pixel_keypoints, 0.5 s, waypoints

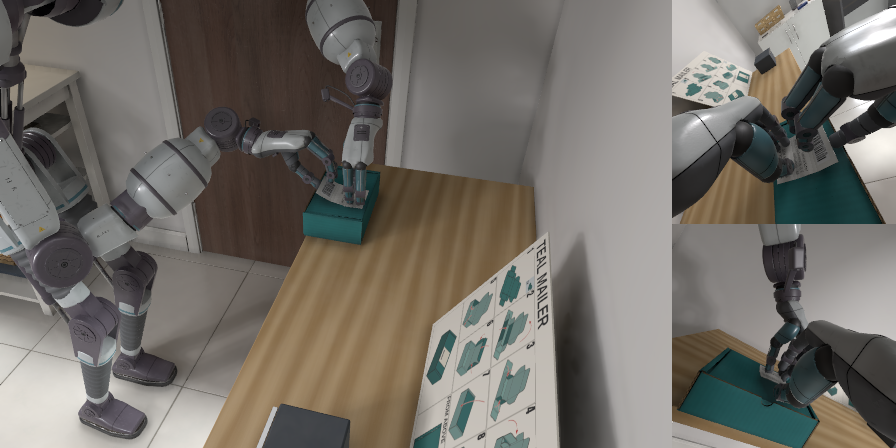R -31 -109 1282, 61 73 31, 72 -35 -60, 26, tips 21 35 154, 30 81 155, 6 81 155. L 42 -75 1271, 0 80 61, 8 -60 79, 23, tips 21 -37 154, 29 -81 155, 6 -80 154. Base. Camera 1593, 2 -80 -60

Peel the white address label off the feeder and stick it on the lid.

R447368502474433501486422504t501501500i500499500m500500500 L520386504518445506517463502t501501500i500498500m500498501 B500500500
